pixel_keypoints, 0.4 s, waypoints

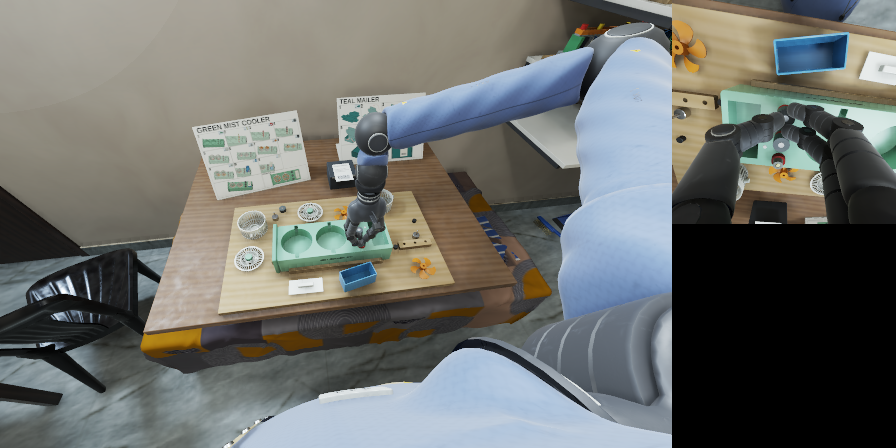R 87 44 826, 0 65 76, -98 16 -13, 0, tips 0 -10 175, 15 13 177, -15 7 175. Base. Head -18 50. Camera 1593, 0 -64 -77

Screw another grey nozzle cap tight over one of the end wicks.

R529483503530523495522518510t500497501i500499500m500506503 B500500500 E499500
